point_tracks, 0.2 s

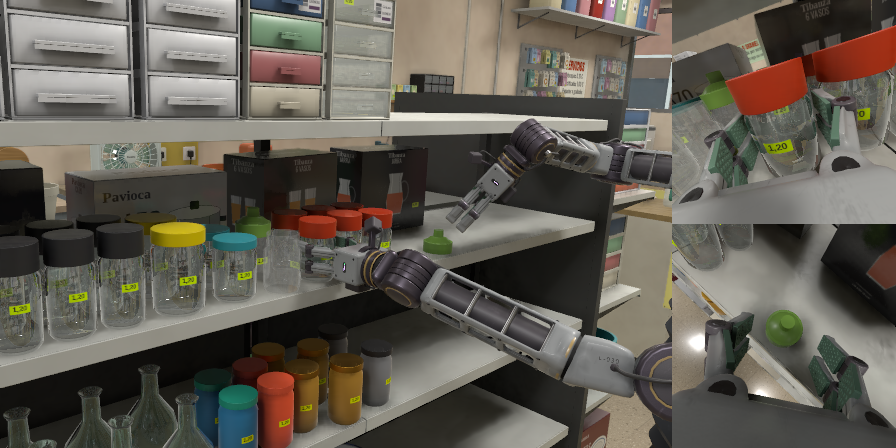R 283 -14 1392, -61 71 35, 32 -18 93, 83. L -35 51 1170, -68 -17 72, 73 -12 67, 77. Camera 1435, 4 -98 -21
0: (496.4, 178.2, 1.350)
1: (456.2, 221.0, 1.345)
2: (462.2, 213.2, 1.440)
10: (361.1, 263.2, 1.084)
11: (335.1, 246.2, 1.203)
12: (296.9, 253.6, 1.138)

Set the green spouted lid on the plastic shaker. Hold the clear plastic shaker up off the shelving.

0: (496.5, 178.1, 1.350)
1: (456.3, 220.9, 1.345)
2: (462.3, 213.1, 1.440)
10: (360.9, 263.2, 1.084)
11: (336.0, 245.8, 1.204)
12: (295.5, 253.5, 1.135)
